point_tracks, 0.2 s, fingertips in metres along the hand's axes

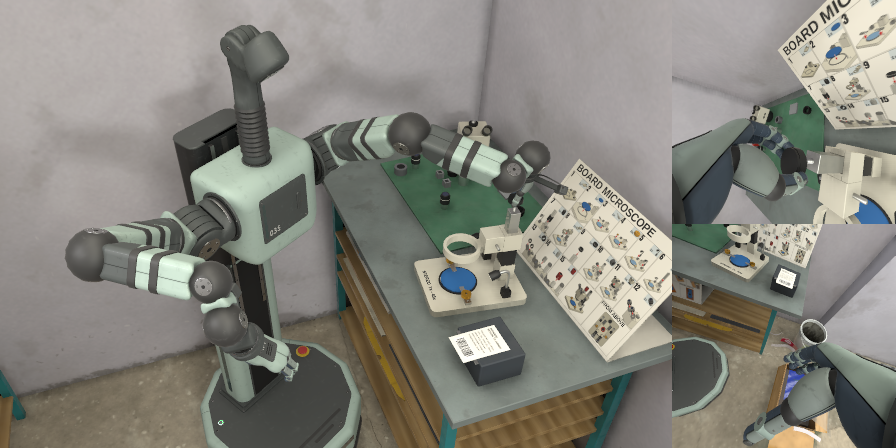R -135 256 1194, -29 45 84, 95 26 18, 81, tips 13 -10 103, 18 89 104, 3 90 105, -11 90 102. L 427 -62 1509, -16 73 66, -36 58 -73, 27, tips 13 -19 104, 20 -59 105, 5 -58 105, -8 -37 47. Base. Camera 1209, -4 -77 -64
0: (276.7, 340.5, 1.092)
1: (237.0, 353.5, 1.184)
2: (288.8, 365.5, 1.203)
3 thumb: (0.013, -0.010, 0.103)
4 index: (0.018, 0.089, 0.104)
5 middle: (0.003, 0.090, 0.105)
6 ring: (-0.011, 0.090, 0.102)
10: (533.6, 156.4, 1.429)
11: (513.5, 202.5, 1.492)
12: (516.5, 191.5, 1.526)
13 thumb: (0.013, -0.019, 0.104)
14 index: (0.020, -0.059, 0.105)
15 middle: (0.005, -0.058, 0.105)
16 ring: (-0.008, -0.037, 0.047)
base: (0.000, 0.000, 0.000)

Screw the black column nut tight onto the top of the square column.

0: (276.9, 340.3, 1.093)
1: (237.1, 353.4, 1.184)
2: (288.9, 365.4, 1.203)
5 middle: (0.003, 0.089, 0.105)
10: (533.7, 156.5, 1.431)
11: (514.1, 200.7, 1.499)
12: (516.1, 193.2, 1.522)
13 thumb: (0.015, -0.040, 0.098)
14 index: (0.019, -0.049, 0.103)
15 middle: (0.005, -0.048, 0.101)
16 ring: (-0.008, -0.036, 0.047)
